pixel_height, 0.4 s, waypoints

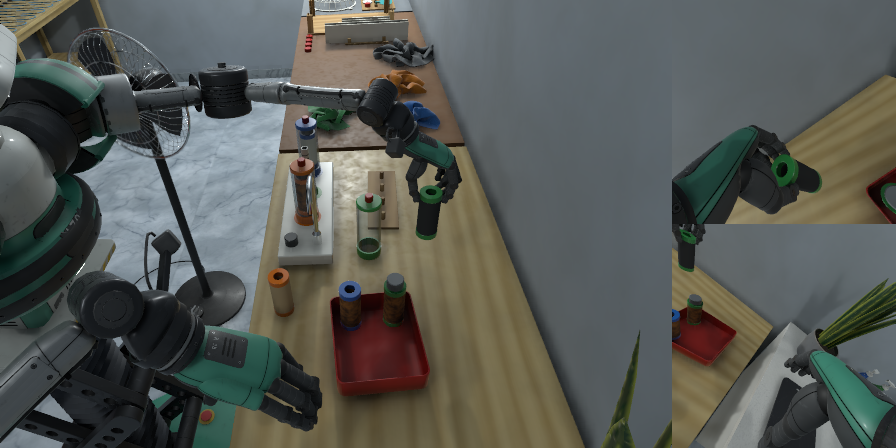R -110 502 270, 0 100 0, 100 0 0, 96, tips 15 -12 123, 21 106 124, 4 106 125, -13 107 122, -28 104 102. L 158 561 707, 0 100 1, -100 0 -3, 36, tips 15 -22 124, 22 -73 126, 4 -73 126, -12 -67 122, -28 -69 109. Base. Camera 806, -3 66 75, 100 4 0

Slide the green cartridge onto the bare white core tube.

R259395304500500500500t500500500 L383136315500495501485t502476493i498515497m500508498l500500500 B500500500
